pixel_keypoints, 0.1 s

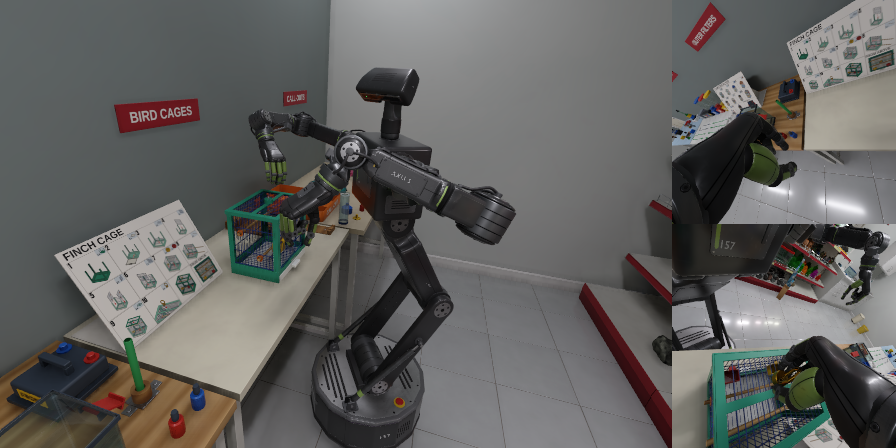R -212 -163 1230, -4 91 42, 55 37 -75, 18, tips 15 32 123, 21 67 124, 4 64 126, -13 61 122, -28 63 109. L -82 36 738, -4 91 41, 97 -5 22, 10, tips 15 -29 125, 15 -64 126, 6 -43 74, -9 -40 66, -22 -39 60. Base. Camera 691, 5 -91 -41

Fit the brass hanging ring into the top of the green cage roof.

R434387485434436481437438489t499513496i500496499m500490496r500500500l500500500 L462445500468523499457524501t500501500i500500500m500500500r500500500l500500500 B500500500
